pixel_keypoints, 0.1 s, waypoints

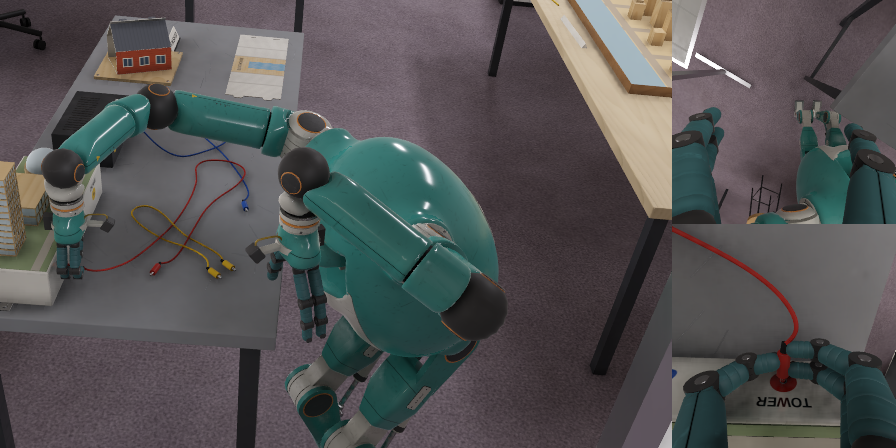R -510 91 1584, -9 81 58, 8 59 -81, 5, tips 0 -12 128, 12 10 130, -12 10 130. L -67 119 1261, -10 81 58, -47 -55 69, 126, tips 0 75 145, 12 -74 147, -12 -74 147. Base. Camera 1951, 10 -81 -58

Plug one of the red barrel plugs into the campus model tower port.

R230492500237562498234571501t500516489i500486492m500486491 B500500500
